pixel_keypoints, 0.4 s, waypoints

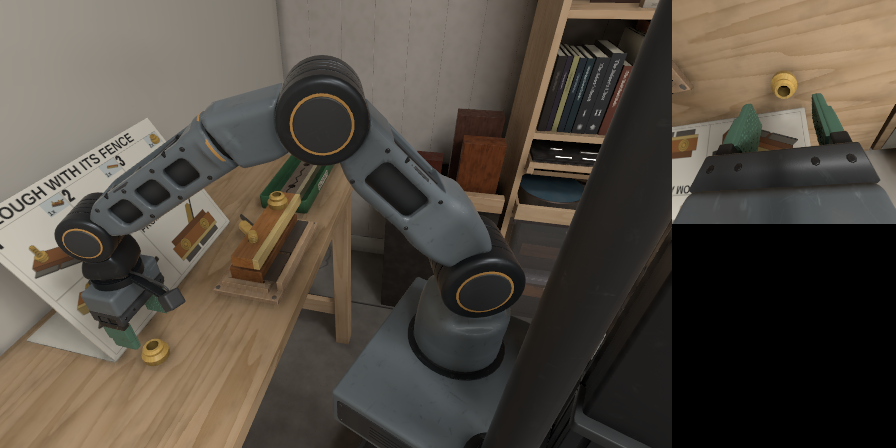R -309 156 631, 3 81 59, -27 58 -77, 64. Base. Camera 580, -2 -81 -59

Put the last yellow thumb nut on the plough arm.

R296614581333658569304718575 B500500500
